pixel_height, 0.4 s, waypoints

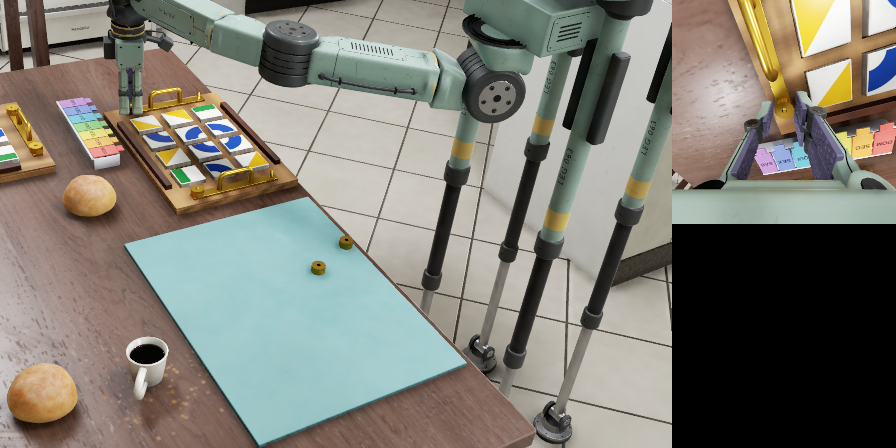R -311 941 1651, 0 100 0, 25 0 -97, 28. Base. Camera 986, 7 59 81, 99 -11 0

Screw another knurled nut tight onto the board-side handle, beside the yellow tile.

R129100045500423500499 B500500500
